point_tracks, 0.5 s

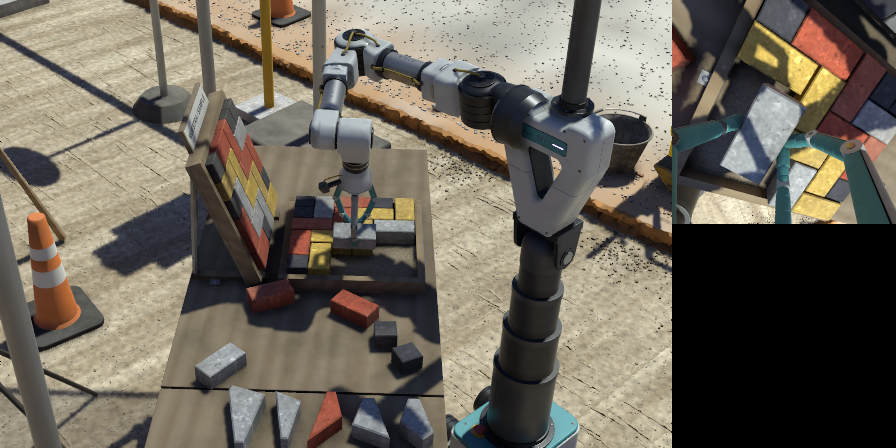R 45 3 2281, 1 66 75, 4 -75 66, 31, tips 0 -56 200, 5 1 198, -5 1 198. Base. Camera 2288, 0 -82 -58
0: (354.2, 189.7, 2.192)
1: (353.5, 232.0, 2.264)
2: (354.1, 216.2, 2.298)
3: (0.000, -0.056, 0.200)
4: (0.005, 0.001, 0.198)
5: (-0.005, 0.001, 0.198)
base: (0.000, 0.000, 0.000)

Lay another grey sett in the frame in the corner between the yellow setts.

0: (351.6, 207.8, 2.220)
1: (351.4, 249.0, 2.293)
2: (351.9, 233.6, 2.326)
3: (0.000, -0.033, 0.198)
4: (-0.006, -0.013, 0.190)
5: (0.007, -0.013, 0.190)
